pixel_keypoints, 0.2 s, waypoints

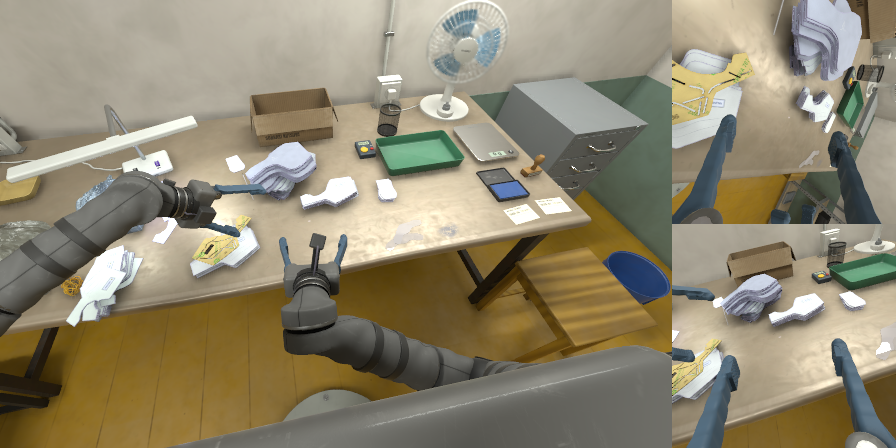R -52 45 645, -5 -42 90, 100 -4 4, 124. L -228 -33 713, 52 6 85, 56 -77 -29, 124. Camera 670, 0 -61 -79

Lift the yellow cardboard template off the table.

R476573500 L365469510425457509388498521
